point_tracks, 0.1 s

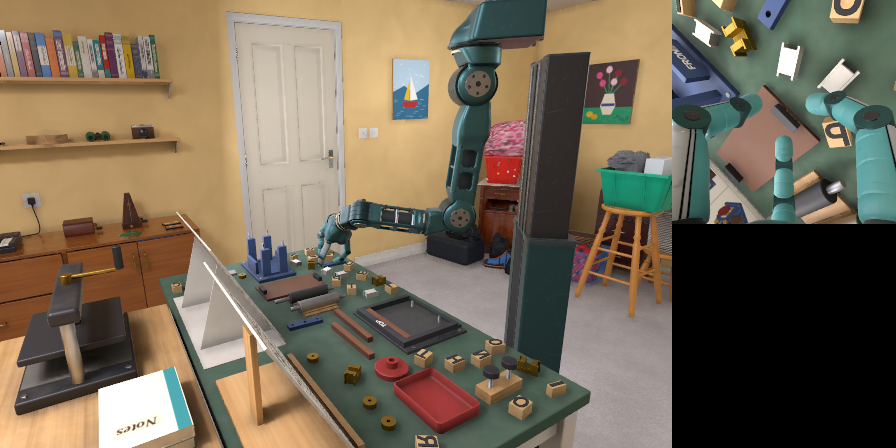R -30 109 1332, -28 78 56, 53 61 -59, 47, tips 0 -32 153, 28 16 153, -27 16 153. Base. Camera 526, -3 -97 -26
0: (336.3, 228.2, 1.265)
1: (320.6, 250.0, 1.351)
2: (331.1, 263.6, 1.312)
3: (0.000, -0.032, 0.153)
4: (0.028, 0.016, 0.153)
5: (-0.027, 0.016, 0.153)
base: (0.000, 0.000, 0.000)

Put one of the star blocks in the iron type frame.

0: (328.0, 223.8, 1.319)
1: (314.9, 244.4, 1.410)
2: (324.2, 257.6, 1.370)
